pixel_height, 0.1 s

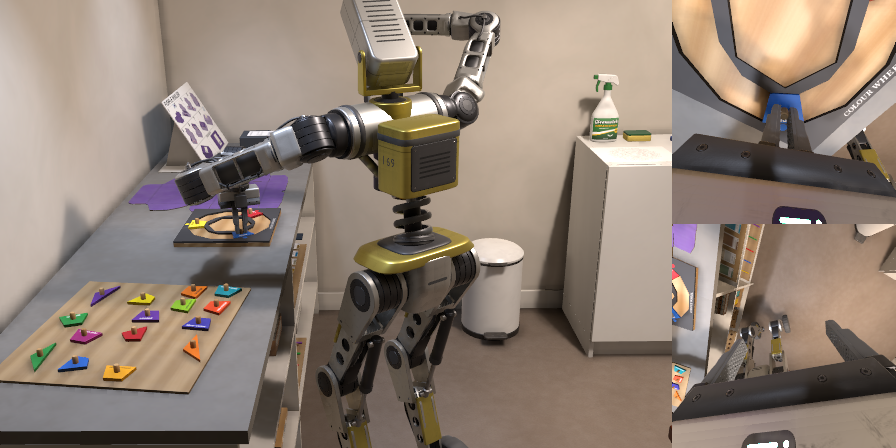R 129 439 2254, 0 100 0, 83 0 56, 110. L -290 757 2017, 0 100 1, 96 0 29, 11. Base. Camera 794, -1 35 94, 100 3 0

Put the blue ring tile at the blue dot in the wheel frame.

R383095355 L240228036500500500517 B500500500
